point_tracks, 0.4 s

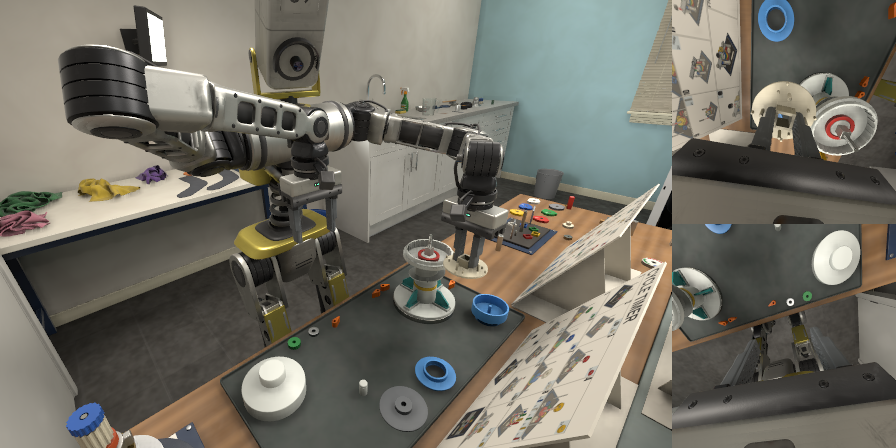R -43 13 661, 3 89 45, -81 29 -51, 70. L 271 71 674, 4 90 43, -59 -33 74, 24. Base. Camera 578, -3 -90 -44
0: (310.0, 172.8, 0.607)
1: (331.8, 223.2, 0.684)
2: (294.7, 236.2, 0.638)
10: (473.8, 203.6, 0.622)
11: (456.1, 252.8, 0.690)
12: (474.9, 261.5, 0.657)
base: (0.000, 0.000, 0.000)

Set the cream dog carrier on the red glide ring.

0: (310.0, 172.7, 0.608)
1: (331.8, 223.1, 0.684)
2: (294.8, 236.1, 0.638)
10: (447.4, 171.6, 0.669)
11: (437.2, 222.2, 0.729)
12: (445.0, 225.1, 0.715)
